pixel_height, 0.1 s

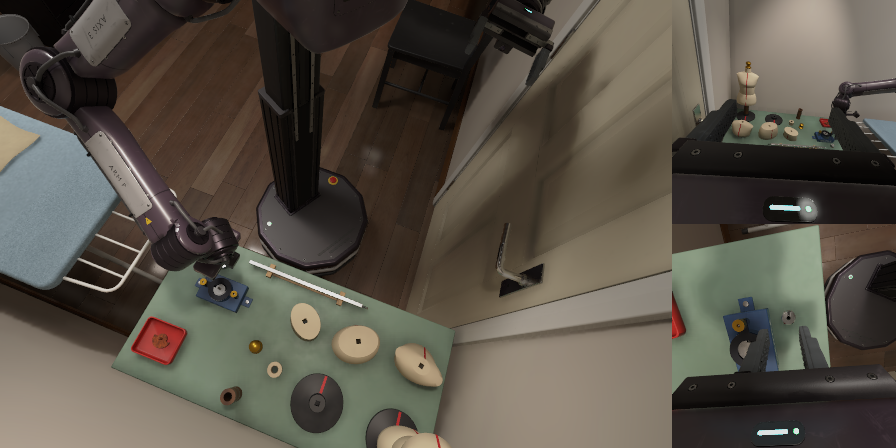R -220 799 236, -21 97 10, 42 0 91, 35. L 326 403 494, -45 7 -89, -89 -10 44, 110. Base. Camera 886, 7 92 39, 100 -8 0

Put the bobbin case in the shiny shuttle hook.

R217257084503467509500 L501060483500500500500 B500500500
